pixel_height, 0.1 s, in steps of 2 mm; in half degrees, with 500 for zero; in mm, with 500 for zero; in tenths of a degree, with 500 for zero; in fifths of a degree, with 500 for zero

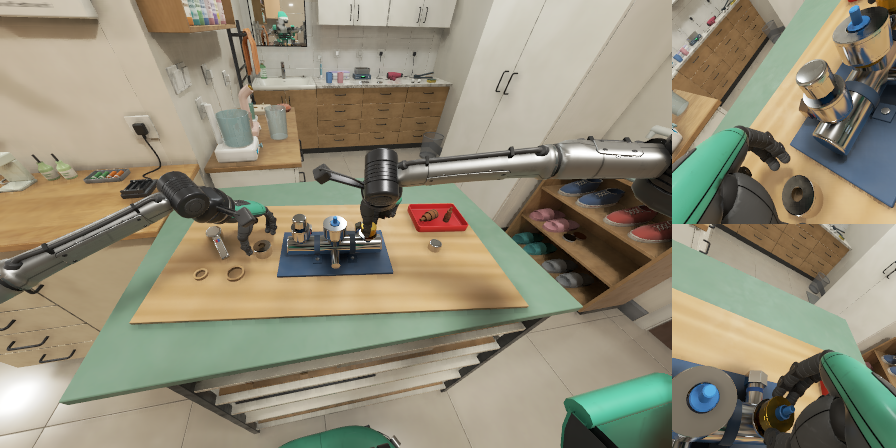R 86 361 397, -1 100 1, 32 -1 95, 28, tips 15 25 124, 25 68 126, 6 68 125, -10 43 56, -22 42 51. L -181 403 389, 1 100 0, -42 1 -91, 64, tips 15 -7 124, 24 -86 125, 6 -86 125, -10 -41 66, -22 -39 59. Base. Head -11 36. Camera 1332, 1 67 75, 100 -2 0

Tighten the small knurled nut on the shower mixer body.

R368225485500561499485t504516496i498490498m500492497r500500500l500500500 L259239464500500500501t500499500i500500500m500500500r500500500l500500500 B500500500
